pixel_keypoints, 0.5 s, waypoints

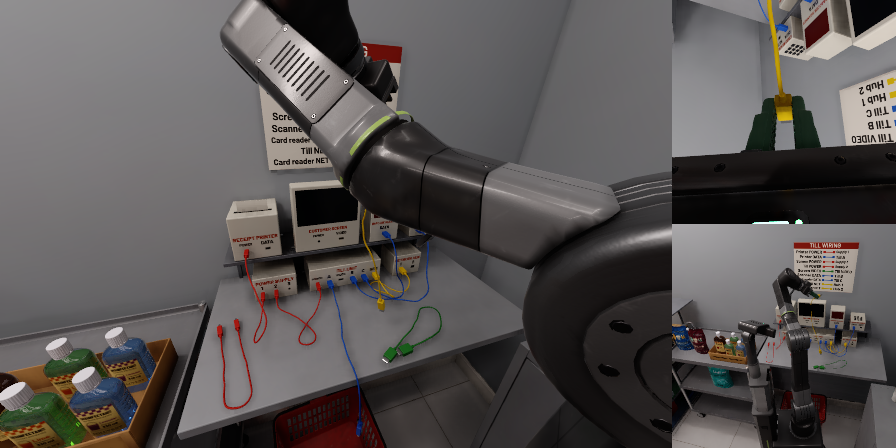R 77 -166 411, 51 35 79, -75 -27 60, 15. Base. Head 60 24. Camera 1426, 0 -91 -41

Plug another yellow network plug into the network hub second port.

R520289524552373528543372506 B500500500 E499500
